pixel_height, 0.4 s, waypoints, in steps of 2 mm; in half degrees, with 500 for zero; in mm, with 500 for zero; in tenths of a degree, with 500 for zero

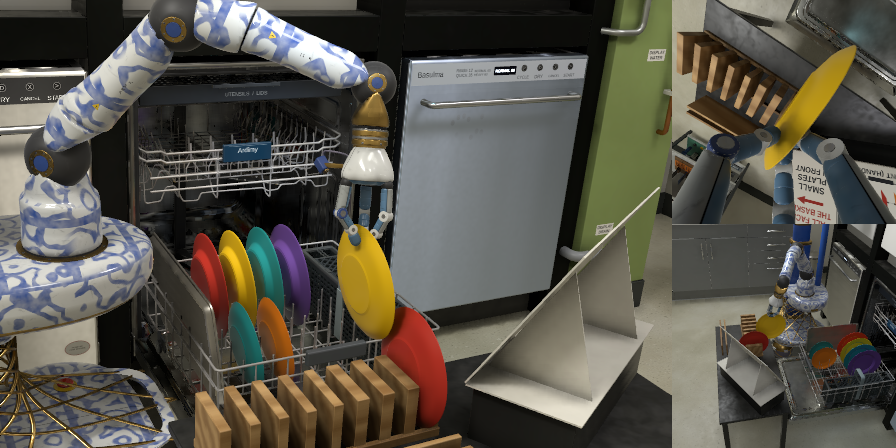R 79 535 1338, 0 96 -28, 89 13 44, 0, tips 0 -12 146, 5 3 147, -6 3 146. Base. Camera 1264, 2 36 93, 100 -6 0

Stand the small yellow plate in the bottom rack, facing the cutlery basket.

R353222350505500500499t500512493i483490488m515491489 B500500500
